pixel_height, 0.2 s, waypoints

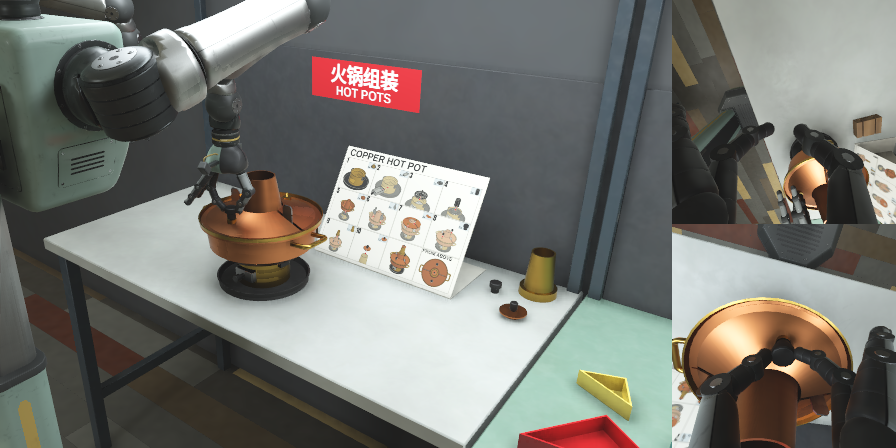R -236 523 1286, -1 100 1, -94 -1 35, 22, tips 0 -22 144, 23 95 136, 0 18 145, -23 97 134. L -499 424 1515, 1 100 0, 81 -1 58, 21, tips 0 20 145, 23 -102 129, 0 -19 146, -23 -103 129. Base. Camera 748, 0 40 92, 100 -1 0

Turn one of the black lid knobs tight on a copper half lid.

R229205224499555501486t500512496i500495503m500484494r500493505 L137134324499500501501t500500500i500500500m500500499r500500500 B500500500
